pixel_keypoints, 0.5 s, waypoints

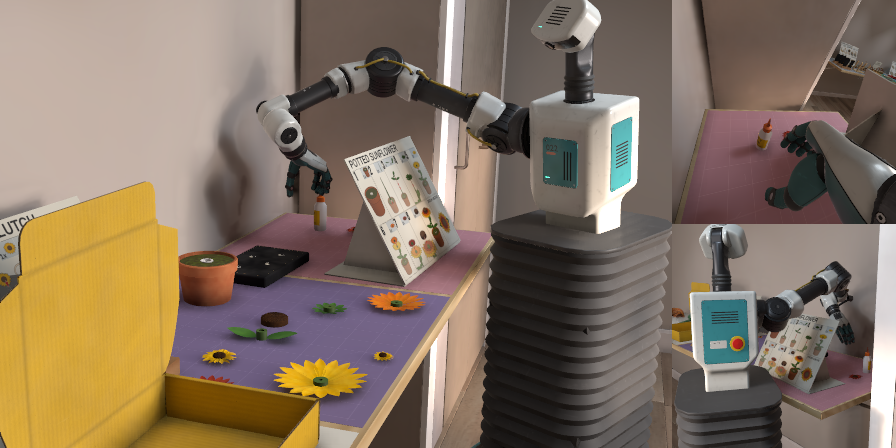R -83 -88 2202, -17 84 51, 80 -19 57, 62, tips 15 8 124, 21 85 125, 4 85 125, -12 86 122, -28 88 109. Base. Camera 573, 2 -97 -24

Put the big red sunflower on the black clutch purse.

R475384499452451498482442500t500500500i500500500m500500500r500501500l500500500 B546561398
